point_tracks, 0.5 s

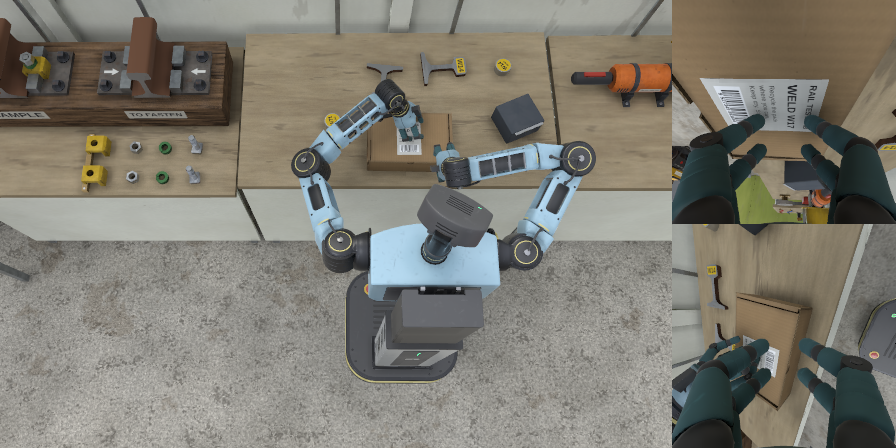R 317 -187 1748, 1 -24 97, 17 96 23, 30, tips 19 -23 131, 19 23 131, -19 23 131, -19 -23 131. L 249 -299 1862, 43 30 85, 3 -95 32, 40, tips 18 29 131, 19 -28 131, -19 -27 131, -19 27 131. Base. Camera 1789, -1 -30 -95
0: (449.6, 165.6, 1.632)
1: (441.4, 151.4, 1.742)
2: (443.5, 167.9, 1.754)
3: (0.019, -0.023, 0.131)
4: (0.019, 0.023, 0.131)
5: (-0.019, 0.023, 0.131)
6: (-0.019, -0.023, 0.131)
10: (401.1, 110.2, 1.760)
11: (413.9, 119.5, 1.872)
12: (414.2, 136.5, 1.852)
13: (0.018, 0.029, 0.131)
14: (0.019, -0.028, 0.131)
15: (-0.019, -0.027, 0.131)
16: (-0.019, 0.027, 0.131)
base: (0.000, 0.000, 0.000)

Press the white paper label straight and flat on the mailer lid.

0: (468.4, 139.5, 1.641)
1: (455.3, 135.9, 1.760)
2: (459.5, 152.0, 1.762)
3: (0.019, -0.022, 0.131)
6: (-0.019, -0.022, 0.131)
10: (401.0, 111.4, 1.760)
11: (413.9, 120.5, 1.871)
12: (414.2, 137.9, 1.851)
14: (0.019, -0.029, 0.131)
15: (-0.019, -0.028, 0.131)
16: (-0.019, 0.028, 0.131)
